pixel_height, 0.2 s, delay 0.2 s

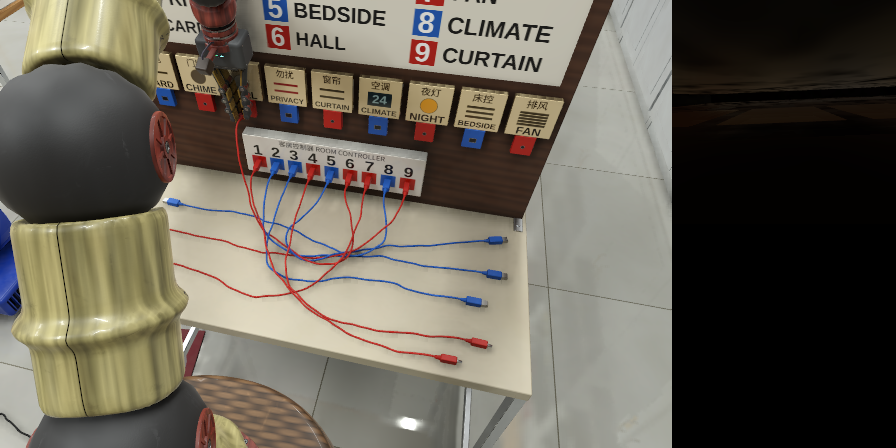R -210 588 860, 3 99 11, 97 0 -23, 12. Camera 820, -1 74 67, 100 1 0

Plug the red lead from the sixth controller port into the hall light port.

R240108232500500500515
